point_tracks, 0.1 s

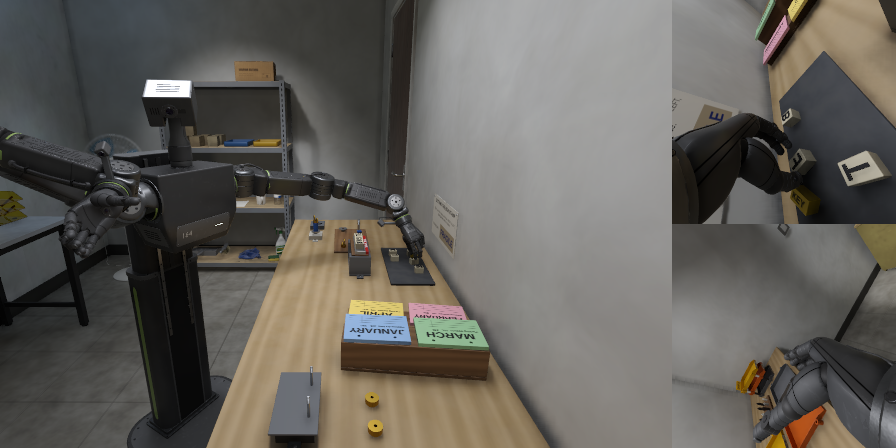R -351 -8 561, 77 17 -61, -59 57 -57, 81, tips 13 -10 103, 18 89 104, 3 90 105, -11 90 102, -24 88 86. L 294 113 1393, 28 89 37, -31 -28 91, 31, tips 13 -18 105, 20 -61 105, 5 -61 105, -8 -34 55, -18 -33 50. Base. Camera 566, 0 -96 -29
0: (76.4, 206.3, 0.634)
1: (133.2, 200.2, 0.590)
2: (70.2, 237.6, 0.532)
3: (0.013, -0.010, 0.103)
4: (0.018, 0.089, 0.104)
5: (0.003, 0.090, 0.105)
6: (-0.011, 0.090, 0.102)
7: (-0.024, 0.088, 0.086)
10: (406.5, 225.0, 1.349)
11: (409.8, 250.8, 1.416)
12: (416.6, 255.6, 1.370)
13: (0.013, -0.018, 0.105)
14: (0.020, -0.061, 0.105)
15: (0.005, -0.061, 0.105)
16: (-0.008, -0.034, 0.055)
17: (-0.018, -0.033, 0.050)
base: (0.000, 0.000, 0.000)

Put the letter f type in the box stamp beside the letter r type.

0: (76.4, 206.3, 0.634)
1: (133.3, 200.1, 0.590)
2: (70.3, 237.6, 0.532)
10: (406.3, 229.8, 1.353)
11: (410.1, 255.7, 1.417)
12: (415.7, 259.7, 1.379)
13: (0.013, -0.022, 0.105)
14: (0.020, -0.056, 0.105)
15: (0.005, -0.058, 0.105)
16: (-0.008, -0.033, 0.055)
